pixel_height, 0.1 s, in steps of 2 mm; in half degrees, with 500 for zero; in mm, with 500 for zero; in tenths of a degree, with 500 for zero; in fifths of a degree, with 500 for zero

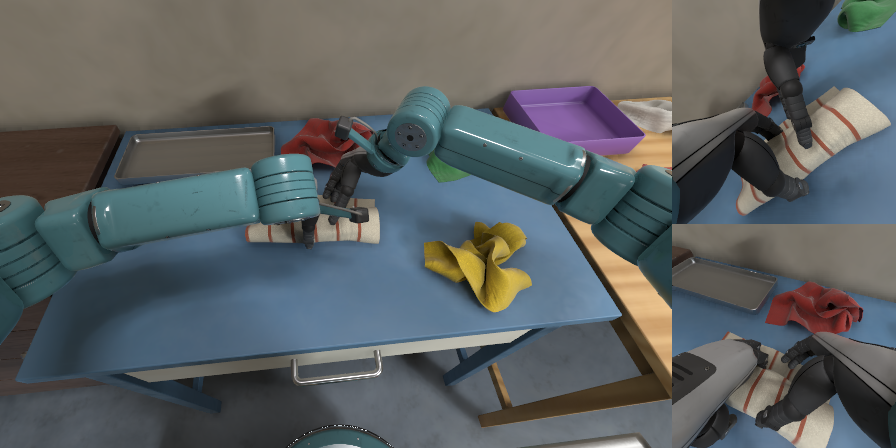R -7 443 362, -47 78 -40, -8 42 91, 80, tips 15 -1 125, 21 94 126, 4 94 125. L -50 458 330, 0 100 -4, 10 -4 -99, 65, tips 15 -7 125, 21 -87 125, 4 -88 125. Base. Head -6 54. Camera 1261, 0 81 58, 100 0 0

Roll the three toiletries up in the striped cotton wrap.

R331204407499500500504t500500500i500500500m499509500 L307225400501500500501t500501500m500501500 B500500500
